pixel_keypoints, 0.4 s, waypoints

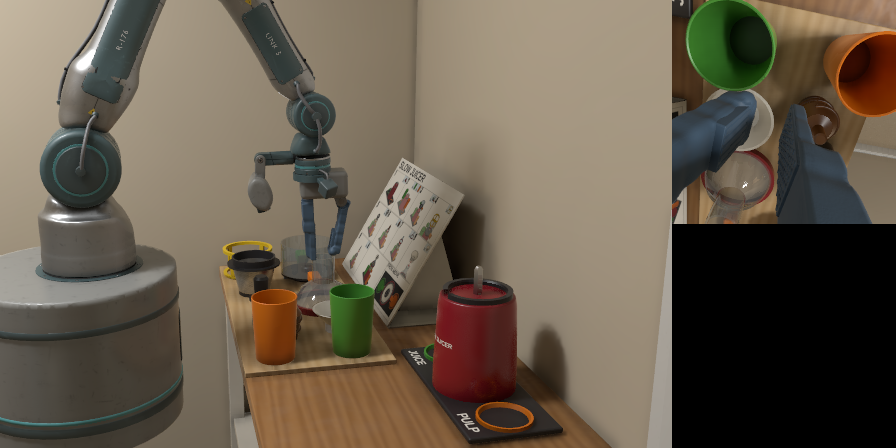R -36 49 1466, 3 96 26, -99 6 -9, 22. Camera 610, 0 -97 -25

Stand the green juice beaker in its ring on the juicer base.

R487491486500587487478591484
